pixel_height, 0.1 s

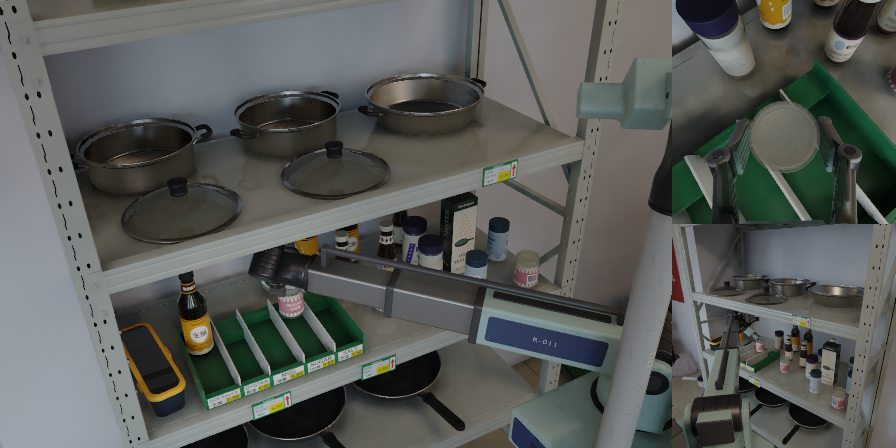R -160 944 1308, 11 74 66, 99 0 -16, 61. Base. Camera 1075, -2 51 86, 100 5 0

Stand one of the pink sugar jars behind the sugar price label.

R289292106500500500490
